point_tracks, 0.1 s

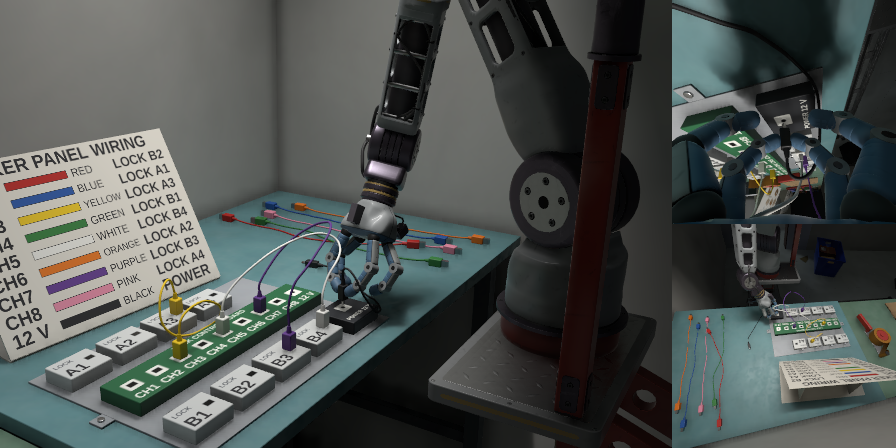R 25 108 1250, -29 95 -9, 71 15 -69, 46, tips 18 -31 130, 18 32 130, -18 13 145, -18 -10 144. Base. Camera 533, 1 -95 -31
0: (371.0, 219.1, 1.261)
1: (335.7, 284.4, 1.273)
2: (364.9, 293.0, 1.227)
3: (0.018, -0.031, 0.130)
4: (0.018, 0.032, 0.130)
5: (-0.018, 0.013, 0.145)
6: (-0.018, -0.010, 0.144)
base: (0.000, 0.000, 0.000)

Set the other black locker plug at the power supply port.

0: (370.8, 222.9, 1.262)
1: (335.5, 288.1, 1.274)
2: (364.7, 296.8, 1.229)
3: (0.018, -0.030, 0.130)
5: (-0.018, 0.001, 0.139)
6: (-0.018, 0.002, 0.138)
